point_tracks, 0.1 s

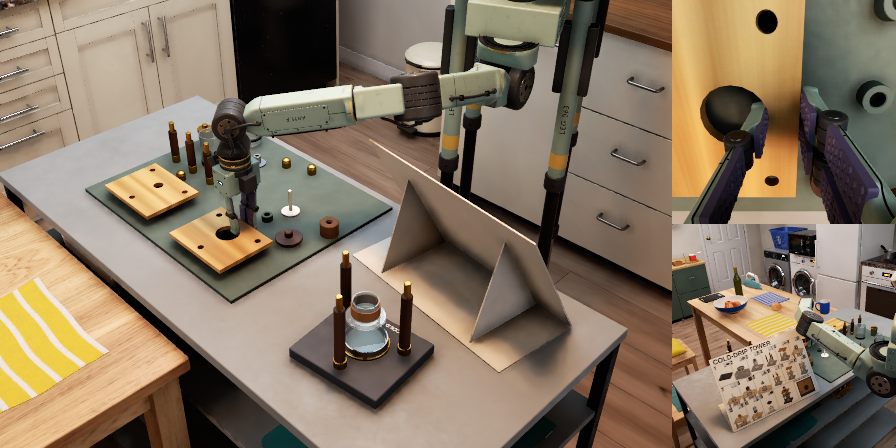R -201 -2 1693, 2 81 58, 72 -41 56, 24. Base. Camera 1828, -1 -81 -58
0: (235.7, 174.0, 1.623)
1: (232.5, 226.1, 1.681)
2: (248.7, 217.7, 1.705)
base: (0.000, 0.000, 0.000)

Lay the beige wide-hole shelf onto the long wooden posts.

0: (236.8, 170.5, 1.613)
1: (235.3, 222.2, 1.674)
2: (247.9, 215.6, 1.693)
